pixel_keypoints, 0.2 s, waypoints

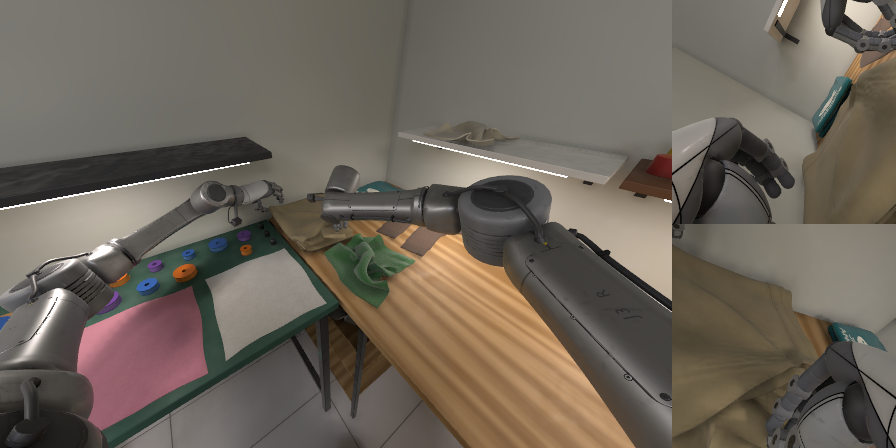R 5 10 772, 0 84 54, 3 -54 84, 0, tips 18 47 133, 25 58 135, 6 60 134, -11 61 131. L -233 -72 824, 12 30 95, -75 66 -12, 45, tips 13 -20 134, 25 -81 135, 7 -81 136, -11 -82 131. Base. Head 15 33. Camera 497, 0 -84 -55

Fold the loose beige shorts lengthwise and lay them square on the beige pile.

R500461509499510503501504514t499493501i500502501m500500500r500500500 L422448500430476501442462499t500500500i500499500m500499500r500500500 B500500500
